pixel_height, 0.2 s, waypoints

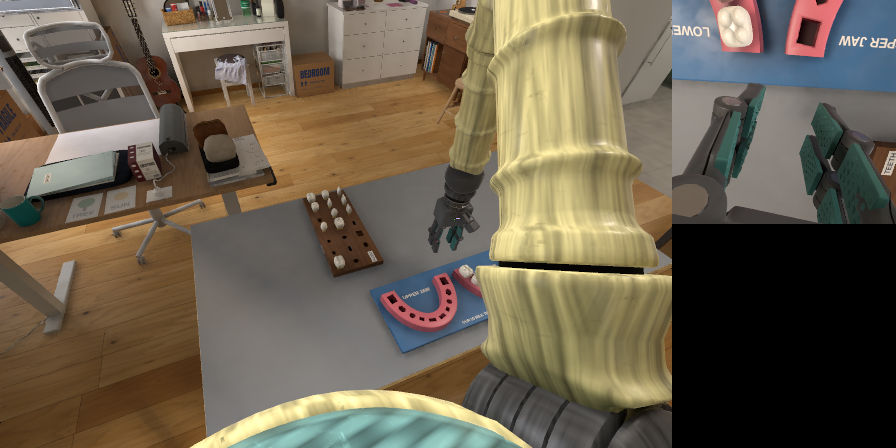R 308 683 610, 2 100 -1, -99 1 -13, 42. Base. Head -30 45. Camera 811, 0 71 71, 100 0 0

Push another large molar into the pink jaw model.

R422240131501496501500 B500500500 E499500
